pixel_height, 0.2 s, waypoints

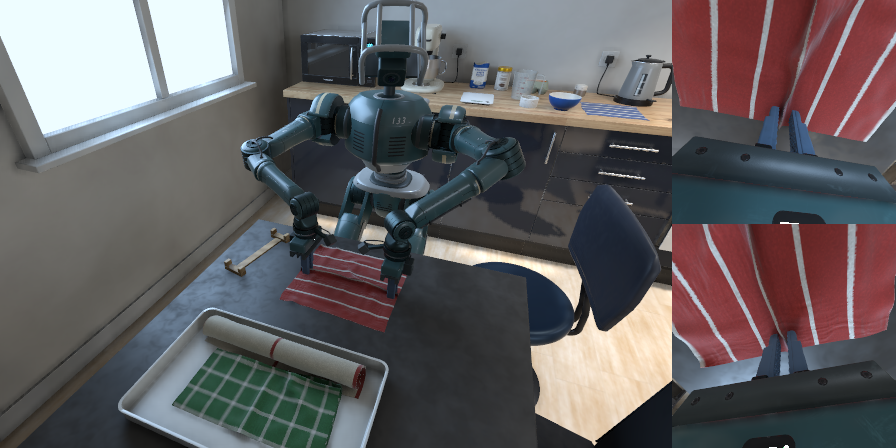R -82 692 848, 0 100 0, -39 0 -92, 11. L 153 692 751, 0 100 -1, 39 1 92, 16. Base. Camera 705, 0 54 84, 100 0 0

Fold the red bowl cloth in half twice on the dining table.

R306268012500500500494 L391291013500500500492 B500500500
